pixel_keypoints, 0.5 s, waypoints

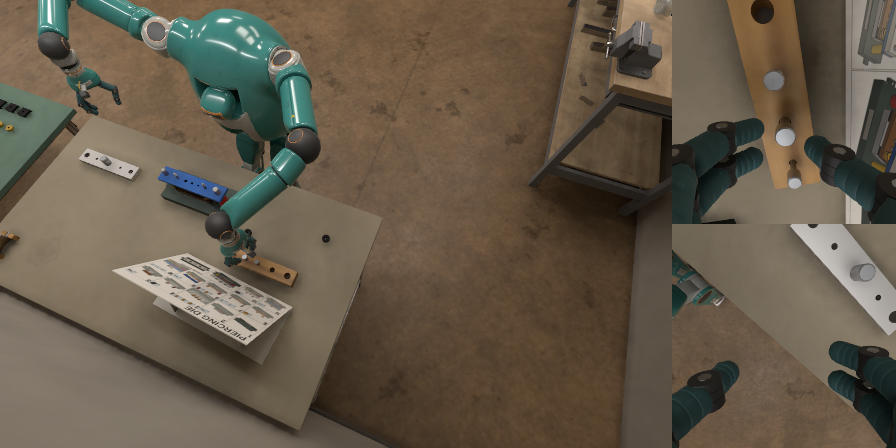R -799 -413 1201, 2 40 92, -91 39 -15, 63, tips 0 -41 145, 12 39 146, -12 39 147. L -298 98 1109, 1 40 92, -59 75 -32, 28, tips 0 23 145, 12 -22 147, -12 -22 147. Base. Camera 1983, -2 -40 -92

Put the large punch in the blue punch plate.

R247281500283315500257329499t500500500i500501500m500501500 L398528519405554518413540515t500500500i500501500m500501500 B500500500
